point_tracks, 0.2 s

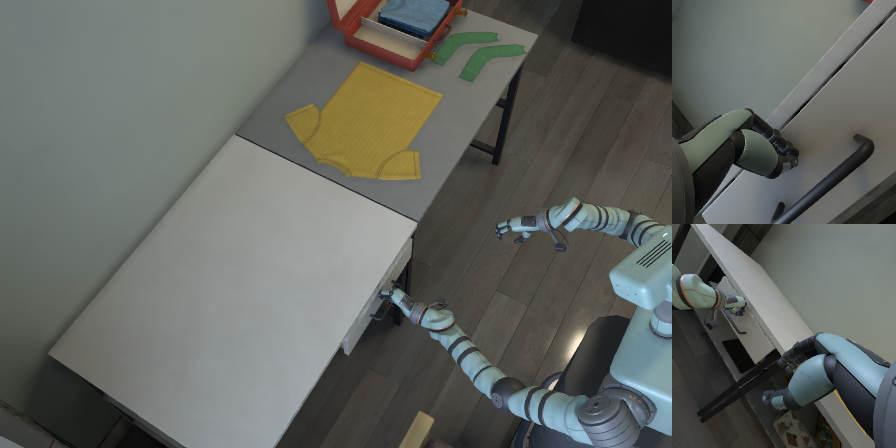R 486 40 1953, -20 46 86, -96 -28 -7, 36, tips 13 15 105, 17 63 105, 3 63 105. L 140 211 2060, -61 0 79, 59 67 46, 0, tips 12 -32 103, 18 -38 104, 4 -38 102. Base. Camera 1955, -6 -51 -86
0: (526.4, 217.2, 1.849)
1: (517.0, 239.9, 1.955)
2: (498.4, 234.5, 1.951)
3: (0.013, 0.015, 0.105)
4: (0.017, 0.063, 0.105)
5: (0.003, 0.063, 0.105)
10: (410.4, 297.3, 1.966)
11: (384.0, 296.0, 2.065)
12: (380.3, 291.8, 2.056)
13: (0.012, -0.032, 0.103)
14: (0.018, -0.038, 0.104)
15: (0.004, -0.038, 0.102)
base: (0.000, 0.000, 0.000)

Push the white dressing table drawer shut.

0: (526.2, 217.1, 1.850)
1: (516.9, 239.9, 1.955)
2: (498.3, 234.4, 1.951)
3: (0.013, 0.015, 0.104)
4: (0.018, 0.064, 0.105)
5: (0.004, 0.063, 0.105)
10: (408.5, 296.2, 1.967)
11: (382.3, 295.1, 2.067)
12: (378.6, 290.9, 2.058)
13: (0.012, -0.035, 0.102)
14: (0.019, -0.040, 0.104)
15: (0.003, -0.042, 0.105)
